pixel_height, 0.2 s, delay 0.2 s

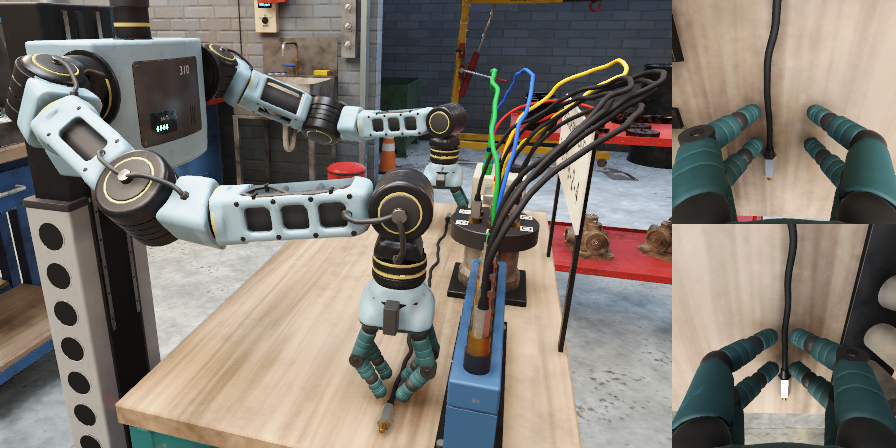R 69 396 546, 0 100 0, 96 0 -27, 10, tips 19 -13 131, 19 13 131, -19 13 131, -19 -13 131. L 230 402 1130, 1 100 1, -97 0 25, 41, tips 19 29 131, 19 -29 131, -19 -29 131, -19 29 131. Base. Camera 417, 0 34 94, 100 0 0

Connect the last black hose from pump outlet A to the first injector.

R393382016500500500501t500500501i500500500m500501499r500500500 L439221012500500500492t500494500i500506500m500506500r500494500 B500500500
